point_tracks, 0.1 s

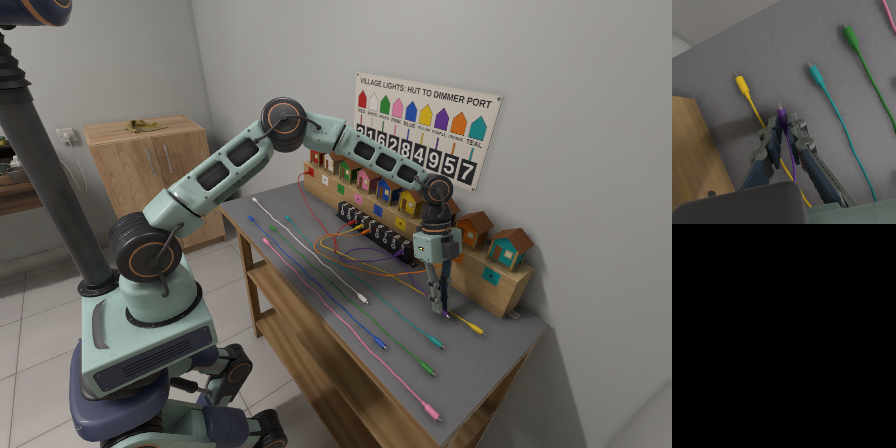R 255 192 752, 13 97 22, -89 21 -40, 11. Base. Camera 598, 2 -85 -53
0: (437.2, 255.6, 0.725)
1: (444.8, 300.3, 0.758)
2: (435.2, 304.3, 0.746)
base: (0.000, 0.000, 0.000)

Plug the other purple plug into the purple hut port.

0: (434.3, 248.0, 0.716)
1: (442.0, 293.0, 0.751)
2: (436.6, 296.3, 0.740)
